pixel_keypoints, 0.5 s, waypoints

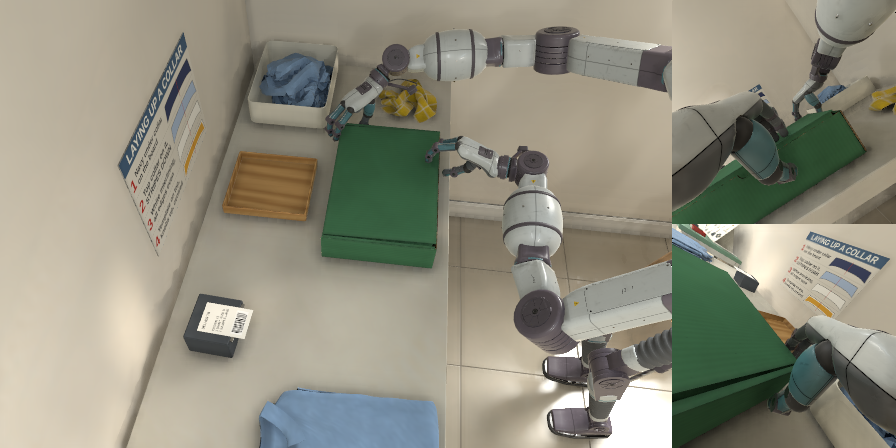R 36 -279 1739, -29 72 63, -77 22 -60, 80, tips 21 7 153, 30 108 155, 6 108 154. L 296 -173 1631, -68 24 69, 66 60 44, 52, tips 22 -20 153, 30 -92 154, 6 -94 156. Base. Camera 1290, 0 -60 -80

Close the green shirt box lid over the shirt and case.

R523311500524357501497364498t500500500i499501500m500500500 L639357494612394496595365495t499500500i500495500m500498499 B500500500
